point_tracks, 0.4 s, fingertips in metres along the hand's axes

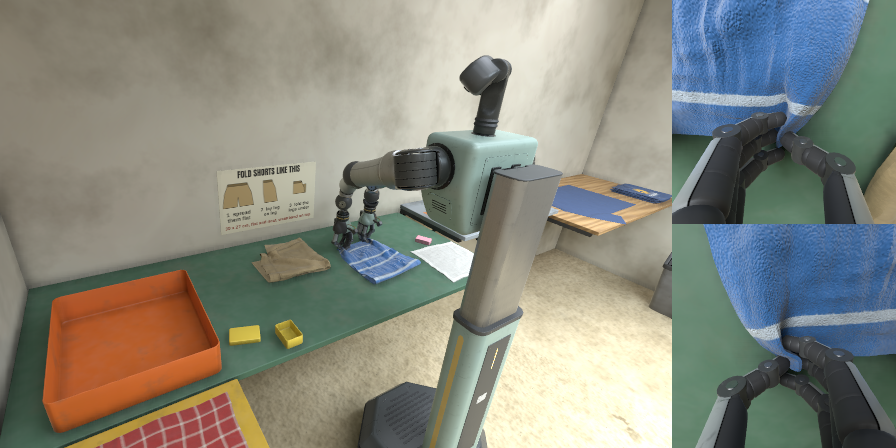R 149 72 1820, -9 91 41, -78 19 -60, 1, tips 0 -2 141, 23 6 144, 0 17 147, -23 -1 142. L 24 110 1721, -5 90 43, -79 23 -57, 1, tips 0 5 140, 23 -6 143, 0 -14 145, -23 -5 142. Base. Camera 830, 7 -91 -42
0: (367.7, 215.5, 1.771)
1: (366.1, 236.8, 1.826)
2: (363.1, 237.7, 1.814)
3 thumb: (0.000, -0.002, 0.141)
4 index: (0.023, 0.006, 0.144)
5 middle: (0.000, 0.017, 0.147)
6 ring: (-0.023, -0.001, 0.142)
10: (341.3, 223.4, 1.669)
11: (338.2, 246.6, 1.715)
12: (341.7, 245.4, 1.727)
13 thumb: (0.000, 0.005, 0.140)
14 index: (0.023, -0.006, 0.143)
15 middle: (0.000, -0.014, 0.145)
16 ring: (-0.023, -0.005, 0.142)
base: (0.000, 0.000, 0.000)

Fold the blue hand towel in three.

0: (368.0, 215.7, 1.771)
1: (366.4, 237.1, 1.826)
2: (363.5, 237.9, 1.814)
3 thumb: (0.000, 0.012, 0.133)
4 index: (0.023, -0.001, 0.141)
5 middle: (0.000, 0.000, 0.141)
10: (341.5, 223.5, 1.669)
11: (338.4, 246.7, 1.714)
12: (341.7, 245.6, 1.726)
13 thumb: (0.000, -0.008, 0.133)
14 index: (0.023, 0.000, 0.141)
15 middle: (0.000, 0.000, 0.141)
16 ring: (-0.023, -0.001, 0.142)
